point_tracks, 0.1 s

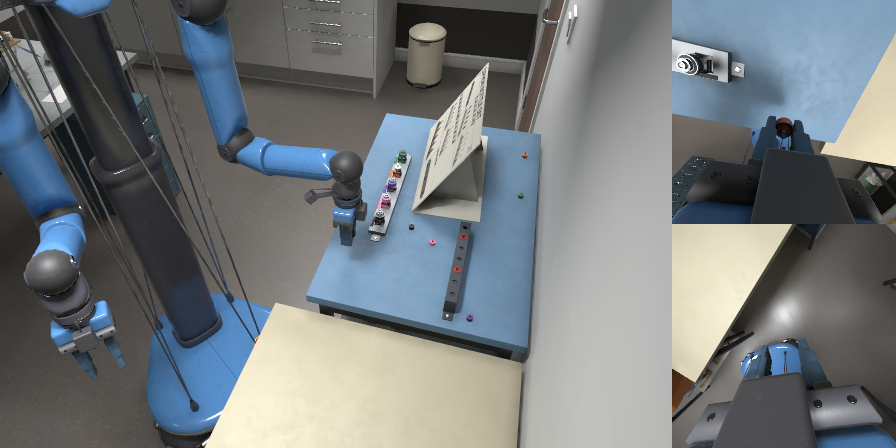R -433 265 947, 16 83 53, -88 36 -31, 40. L 31 32 1277, 3 71 70, -27 68 -68, 24. Base. Camera 1067, -4 -70 -71
0: (77.9, 316.9, 0.883)
1: (121.4, 356.6, 0.956)
2: (88.8, 371.0, 0.937)
10: (346.3, 200.6, 1.193)
11: (345.0, 241.7, 1.262)
12: (349.4, 229.6, 1.292)
base: (0.000, 0.000, 0.000)

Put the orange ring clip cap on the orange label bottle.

0: (77.9, 316.9, 0.883)
1: (121.3, 356.7, 0.956)
2: (88.7, 371.0, 0.937)
10: (354.6, 188.2, 1.223)
11: (355.4, 225.7, 1.301)
12: (355.1, 220.3, 1.315)
